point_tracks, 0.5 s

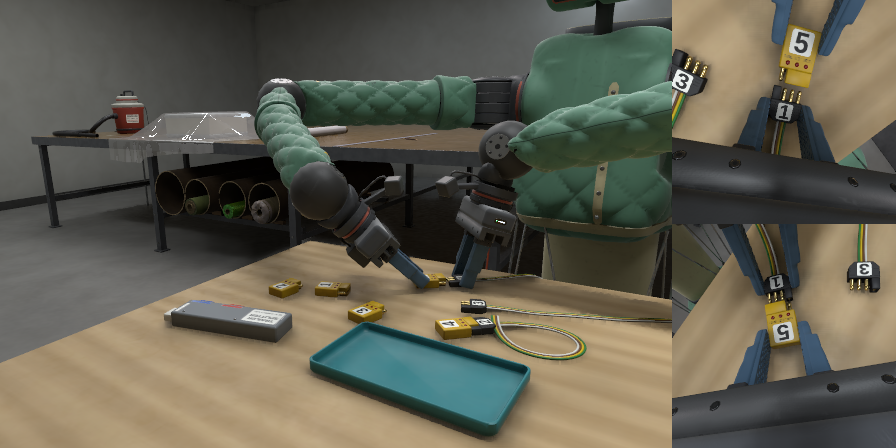R 129 82 788, 75 63 21, 8 23 -97, 31. L 206 83 793, -27 94 21, -8 -24 97, 31. Camera 288, -2 -97 -24
0: (360.8, 226.8, 0.762)
1: (412.3, 269.0, 0.812)
2: (419.8, 279.6, 0.763)
10: (488.1, 204.2, 0.768)
11: (457.8, 269.6, 0.818)
12: (468.2, 280.4, 0.768)

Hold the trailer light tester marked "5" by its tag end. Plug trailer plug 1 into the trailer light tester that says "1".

0: (365.0, 228.6, 0.764)
1: (418.8, 273.2, 0.799)
2: (421.9, 277.4, 0.779)
10: (494.5, 203.9, 0.770)
11: (465.9, 271.9, 0.805)
12: (470.4, 276.4, 0.784)
